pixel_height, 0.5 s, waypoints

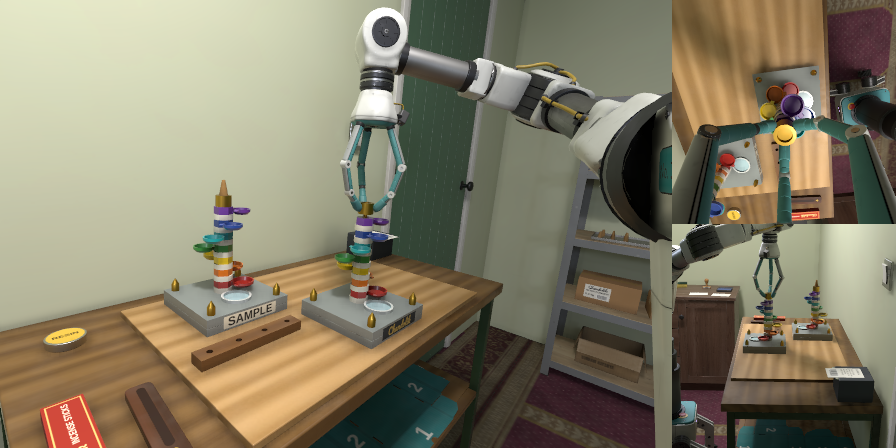R 62 78 635, -1 100 0, 19 0 -98, 24, tips 0 -17 199, 17 10 198, -16 10 199. Base. Camera 310, 1 18 98, 100 -7 0

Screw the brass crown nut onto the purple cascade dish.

R365205230499630500486t500512497i482492493m516489493 B500501500
